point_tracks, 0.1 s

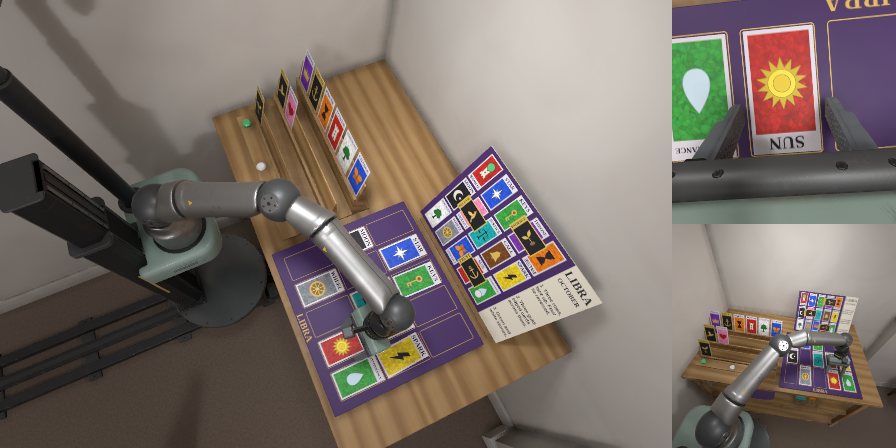R 43 305 991, -40 51 77, -40 -85 35, 76. Camera 1860, 0 -38 -92
0: (373.5, 326.3, 0.899)
1: (359.3, 357.8, 0.974)
2: (344.1, 322.6, 1.008)

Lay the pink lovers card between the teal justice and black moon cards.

0: (373.6, 325.1, 0.891)
1: (359.4, 357.0, 0.966)
2: (344.0, 321.6, 0.999)
